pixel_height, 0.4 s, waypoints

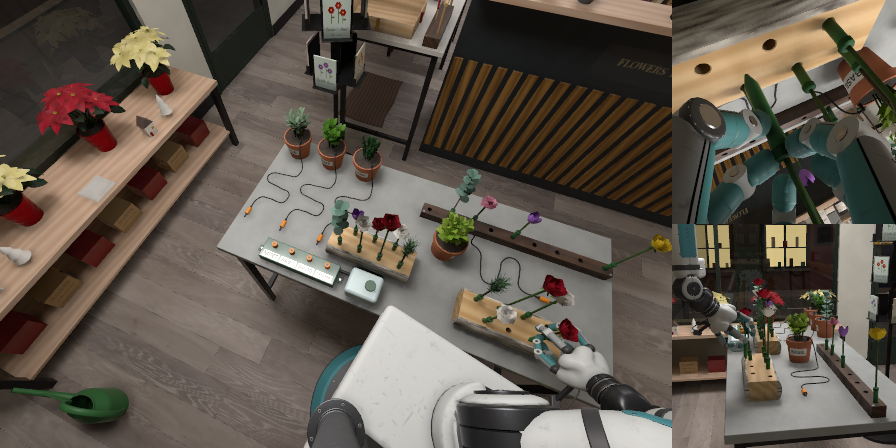R 537 812 106, -7 70 71, -4 -71 70, 40, tips 0 -28 147, 13 -3 143, 17 23 147, -17 23 147, -11 -3 143. Base. Camera 994, 0 88 47, 100 0 0

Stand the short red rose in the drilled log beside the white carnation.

R527331154500484500500t500500500i491501495m500501500r500501500l509501495
